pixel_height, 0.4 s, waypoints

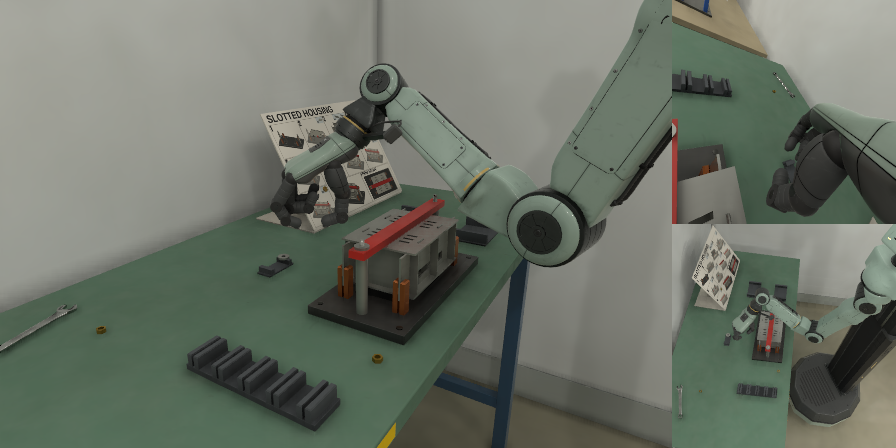R -48 280 778, -5 100 -2, -98 -5 -17, 18, tips 22 30 129, 23 82 131, 8 52 90, -13 48 80. Base. Camera 390, -1 33 94, 100 2 0

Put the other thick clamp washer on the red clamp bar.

R282243044501463500499t500500500i500500500m500500500r500500500 B500500500
